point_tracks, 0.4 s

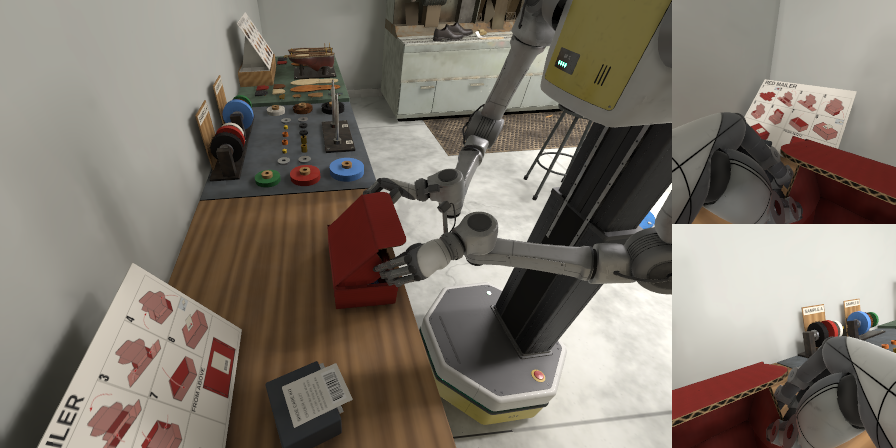R 90 -41 936, -70 70 15, -63 -71 32, 5, tips 17 41 134, 25 66 138, 6 58 134, -11 55 131. L 111 105 764, -76 35 56, 48 -28 83, 2, tips 17 -39 135, 24 -63 138, 7 -52 134, -12 -49 130. Base. Camera 715, -2 -76 -65
0: (396.8, 179.0, 0.918)
1: (369.2, 211.8, 0.932)
2: (363.4, 205.8, 0.940)
3: (0.017, 0.041, 0.134)
4: (0.025, 0.066, 0.138)
5: (0.006, 0.058, 0.134)
6: (-0.011, 0.055, 0.131)
10: (429.1, 252.7, 0.698)
11: (384.0, 265.9, 0.774)
12: (380.5, 269.7, 0.755)
13: (0.017, -0.039, 0.135)
14: (0.024, -0.063, 0.138)
15: (0.007, -0.052, 0.134)
16: (-0.012, -0.049, 0.130)
base: (0.000, 0.000, 0.000)

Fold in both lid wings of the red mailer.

0: (401.5, 192.0, 0.945)
1: (371.2, 220.5, 0.952)
2: (367.0, 215.3, 0.957)
3: (0.013, 0.052, 0.130)
4: (0.023, 0.047, 0.132)
5: (0.006, 0.057, 0.134)
6: (-0.011, 0.054, 0.131)
10: (433.0, 264.4, 0.731)
11: (386.1, 273.5, 0.798)
12: (383.5, 276.3, 0.781)
13: (0.017, -0.053, 0.131)
14: (0.022, -0.044, 0.131)
15: (0.006, -0.051, 0.133)
